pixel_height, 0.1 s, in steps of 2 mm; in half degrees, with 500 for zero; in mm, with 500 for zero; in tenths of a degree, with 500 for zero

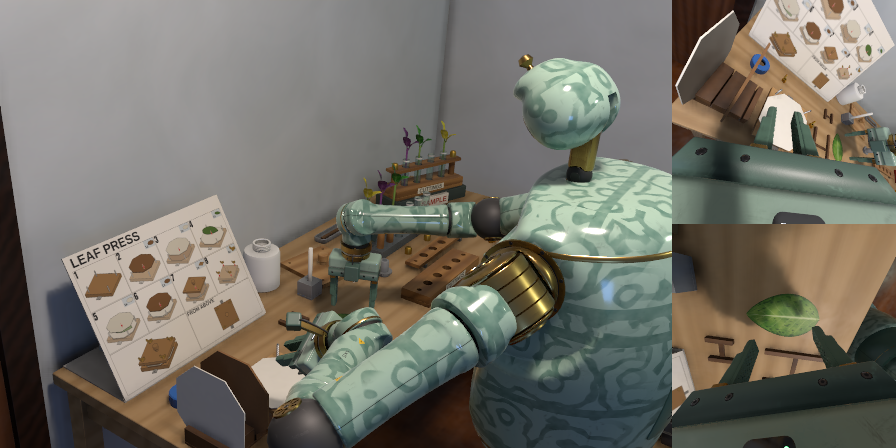R 74 874 1483, 0 100 0, 98 0 -21, 76. L -54 764 1113, -59 57 58, 39 -42 82, 22. Base. Camera 1759, 2 42 91, 100 -4 0

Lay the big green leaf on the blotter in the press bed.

R352301443500500500500 L282351500490516503500 B500500500
